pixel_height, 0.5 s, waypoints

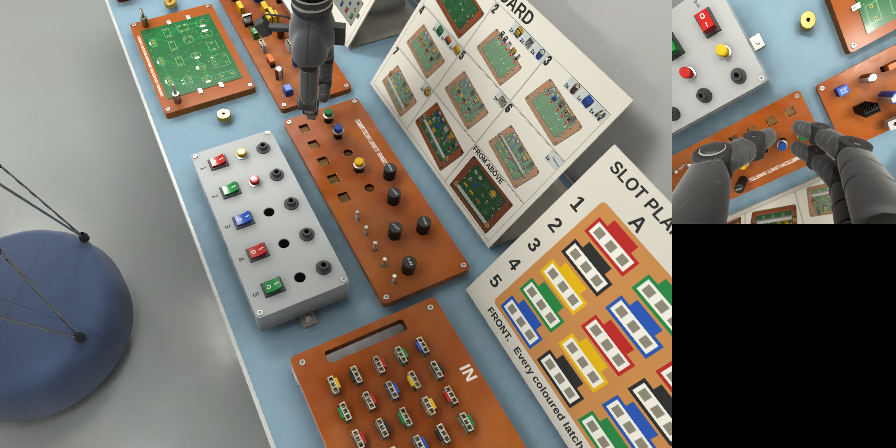R -34 681 714, -1 100 0, 12 0 99, 19, tips 0 -22 177, 15 20 178, -15 20 178. Base. Camera 779, 1 83 56, 100 -1 0

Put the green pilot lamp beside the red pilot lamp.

R327097075501511499499t500501500i500499500m500499499 B500500500
